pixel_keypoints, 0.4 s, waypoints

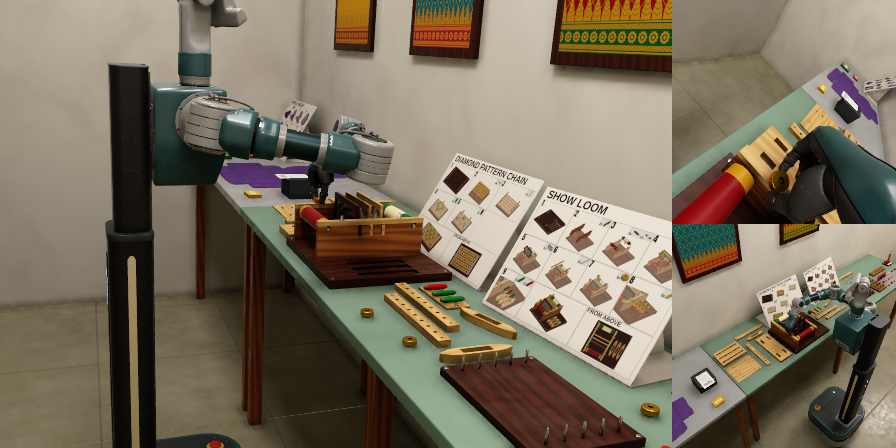R -49 -74 1911, -5 97 25, -56 -23 79, 14, tips 16 27 125, 15 66 126, 6 44 69, -10 42 62, -22 40 56. Base. Camera 1348, 5 -97 -25

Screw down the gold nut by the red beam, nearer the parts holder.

R484395500484459501479457498t483504499i516496499m500500499r500500500l500500500 B500499500
